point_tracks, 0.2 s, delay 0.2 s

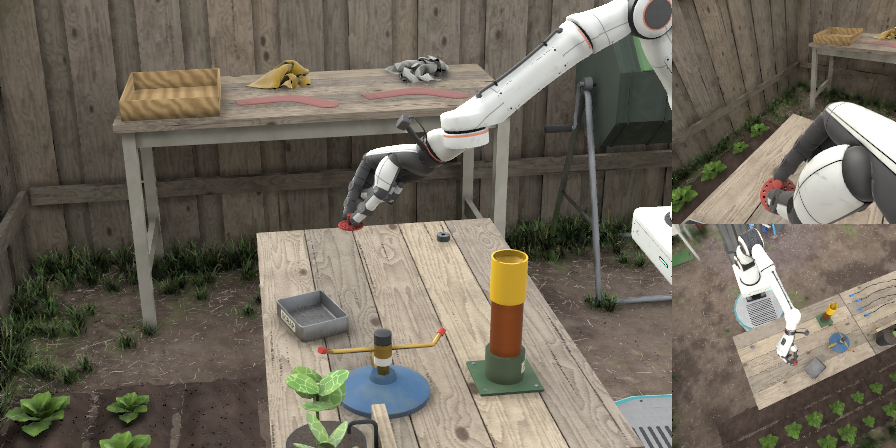R 35 -22 1945, -54 84 9, -40 -35 85, 1, tips 21 50 176, 23 81 178, 9 64 89, -14 61 80, -31 59 72. Base. Camera 890, -3 -92 -38
0: (385.0, 162.2, 1.934)
1: (354.7, 214.0, 1.936)
2: (350.4, 210.5, 1.954)
3: (0.021, 0.050, 0.176)
4: (0.023, 0.081, 0.178)
5: (0.009, 0.064, 0.089)
6: (-0.014, 0.061, 0.080)
7: (-0.031, 0.059, 0.072)
base: (0.000, 0.000, 0.000)

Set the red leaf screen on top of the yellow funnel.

0: (414.6, 157.5, 1.850)
1: (385.0, 212.7, 1.848)
2: (379.7, 209.4, 1.864)
3: (0.022, 0.061, 0.173)
4: (0.024, 0.070, 0.174)
6: (-0.014, 0.061, 0.079)
7: (-0.030, 0.059, 0.073)
